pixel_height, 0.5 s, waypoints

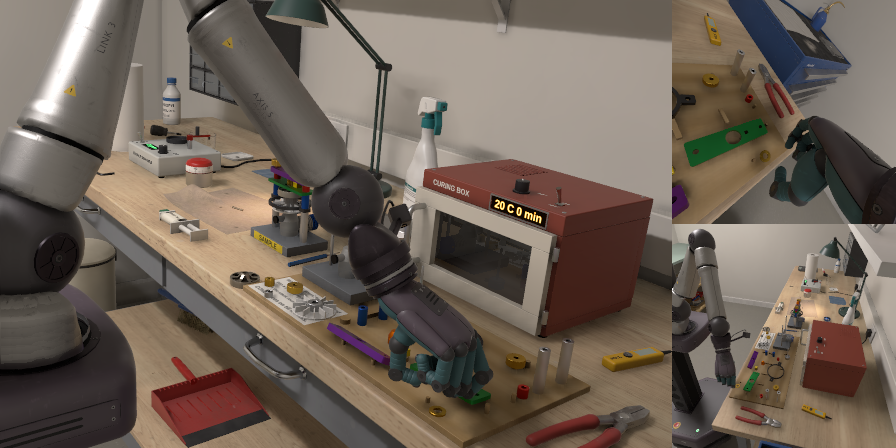R 137 415 692, 0 100 0, 92 0 -40, 17, tips 17 24 106, 17 69 107, 6 44 74, -10 40 66, -22 39 59. Base. Camera 456, 2 31 95, 100 -7 0

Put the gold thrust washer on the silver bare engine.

R436415006500500500501t499500501i500500500m500500500r500500500l500500500 B500500500
